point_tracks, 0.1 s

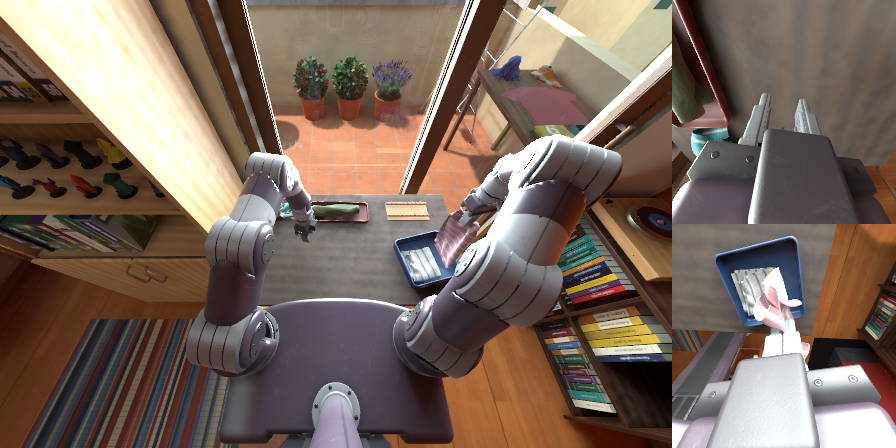R 426 -9 731, 0 54 84, 97 -20 13, 5. L -119 47 937, 0 53 85, -26 82 -51, 34. Base. Head 0 57. Camera 891, 0 -54 -84
0: (486.6, 196.9, 0.630)
1: (462.1, 221.1, 0.729)
2: (468.9, 219.6, 0.733)
10: (303.0, 218.6, 0.835)
11: (304.4, 239.8, 0.923)
12: (308.5, 228.9, 0.951)
base: (0.000, 0.000, 0.000)
head: (0.000, 1.001)

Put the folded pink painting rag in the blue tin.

0: (486.8, 196.9, 0.631)
1: (462.1, 221.2, 0.730)
2: (469.4, 219.6, 0.734)
10: (302.9, 218.6, 0.835)
11: (304.3, 239.8, 0.923)
12: (308.5, 228.9, 0.951)
head: (-0.002, 1.001)
